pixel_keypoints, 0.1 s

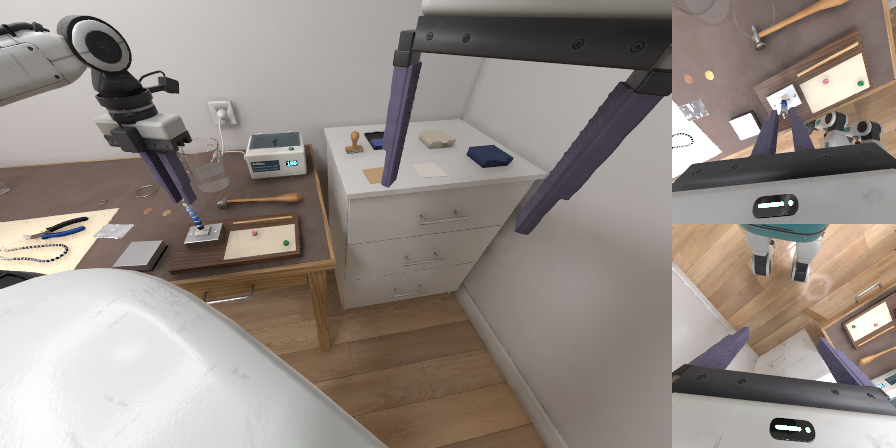R 123 -33 238, 0 72 69, -83 -39 40, 128. L -334 -59 489, 0 73 69, 99 12 -12, 21. Camera 450, 0 -72 -69

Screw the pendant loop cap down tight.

R675243500 L316376495356457497338456495
